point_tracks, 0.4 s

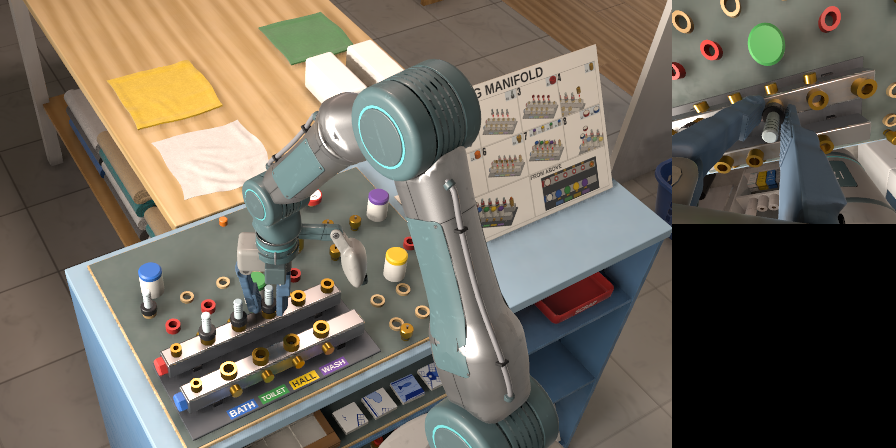R -98 133 1407, -5 71 70, 100 3 3, 25. Base. Camera 1172, 5 -71 -70
0: (275.6, 253.5, 1.323)
1: (262.1, 302.8, 1.406)
2: (289.6, 303.6, 1.408)
base: (0.000, 0.000, 0.000)

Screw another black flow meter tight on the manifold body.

0: (272.8, 257.4, 1.317)
1: (266.0, 300.4, 1.411)
2: (279.8, 314.8, 1.391)
